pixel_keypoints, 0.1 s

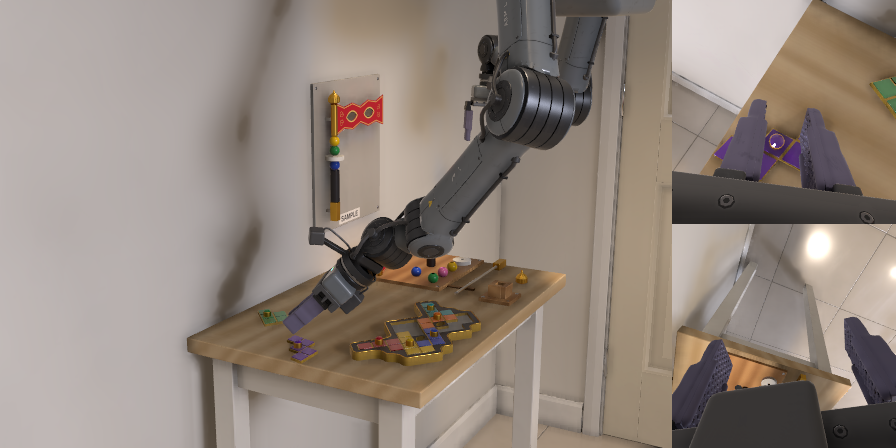R 374 -214 2215, -5 98 18, 100 4 2, 94. L -67 160 1519, -72 62 31, 20 -23 95, 30. Base. Camera 1333, -1 -97 -24

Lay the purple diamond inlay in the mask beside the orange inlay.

R654295500 L512581501 B500500500
